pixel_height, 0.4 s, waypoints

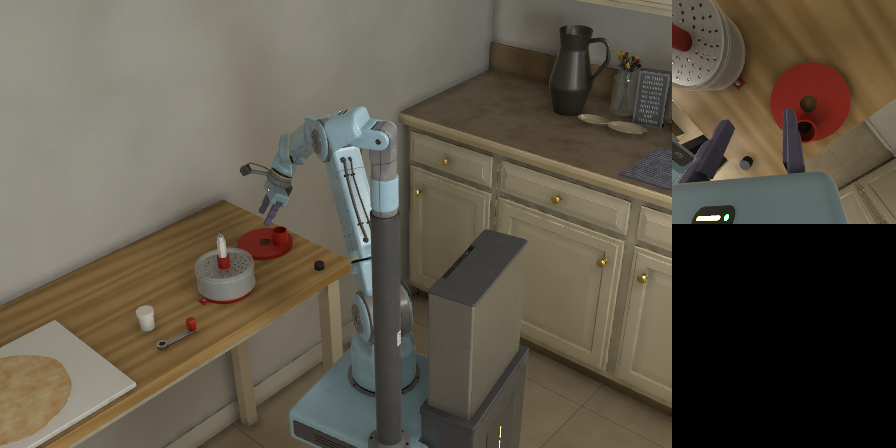R -250 1086 1959, -49 86 -14, -27 0 96, 60. Base. Camera 1222, -2 50 86, 100 5 0

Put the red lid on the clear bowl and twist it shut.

R278213086503502491500
